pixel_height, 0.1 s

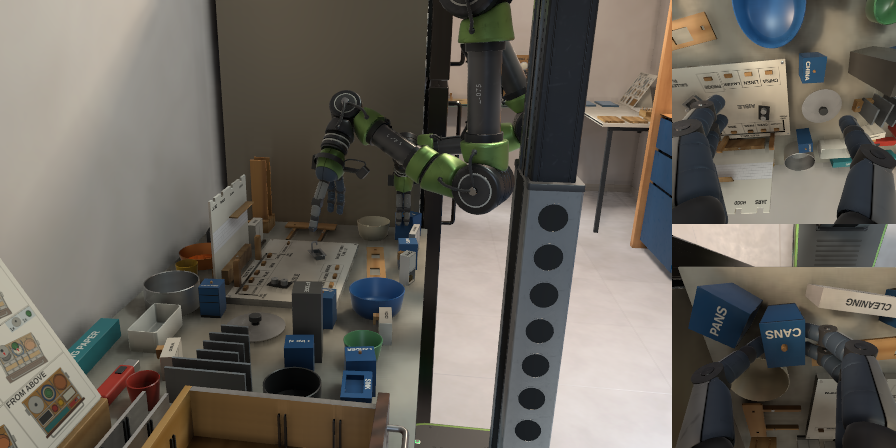R 198 558 1703, 0 100 0, -7 0 -100, 34, tips 0 -25 144, 12 26 146, -12 26 146. L -26 406 1259, -12 99 2, -33 -2 -94, 126, tips 0 72 145, 12 -71 146, -12 -71 146. Base. Camera 640, 0 32 95, 100 0 0

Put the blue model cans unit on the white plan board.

R401215088500500500486t500520493i500483495m500484495 L324215234500500500501t500500501i500500500m500500500 B500500500
